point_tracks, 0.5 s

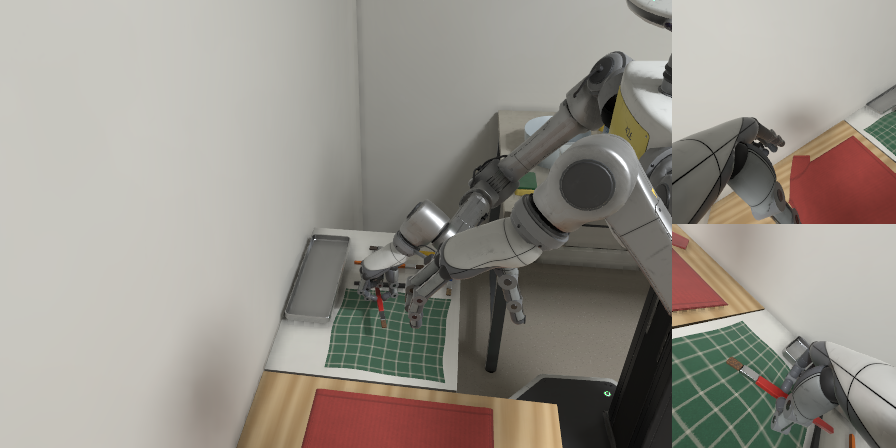R 103 177 1451, 5 81 58, -100 8 -2, 0, tips 18 39 123, 19 64 124, 7 48 70, -11 45 62. L 164 104 762, 5 81 59, 99 4 -14, 104, tips 9 10 133, 25 -112 135, 7 -113 135, -11 -113 131. Base. Camera 1828, -5 -81 -59
0: (377.9, 258.3, 1.382)
1: (382.8, 297.5, 1.451)
2: (374.3, 298.2, 1.451)
3: (0.018, 0.039, 0.123)
4: (0.019, 0.064, 0.124)
5: (0.007, 0.048, 0.070)
6: (-0.011, 0.045, 0.062)
10: (474.2, 229.7, 0.691)
11: (517.8, 309.7, 0.753)
12: (416.4, 304.2, 0.771)
13: (0.009, 0.010, 0.133)
14: (0.025, -0.112, 0.135)
15: (0.007, -0.113, 0.135)
16: (-0.011, -0.113, 0.131)
base: (0.000, 0.000, 0.000)

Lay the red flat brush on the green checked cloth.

0: (375.0, 275.5, 1.338)
1: (379.9, 315.4, 1.407)
2: (371.2, 314.5, 1.411)
3: (0.019, 0.044, 0.121)
4: (0.020, 0.060, 0.122)
5: (0.007, 0.048, 0.071)
10: (474.6, 229.4, 0.692)
11: (517.9, 309.4, 0.754)
12: (416.5, 303.8, 0.771)
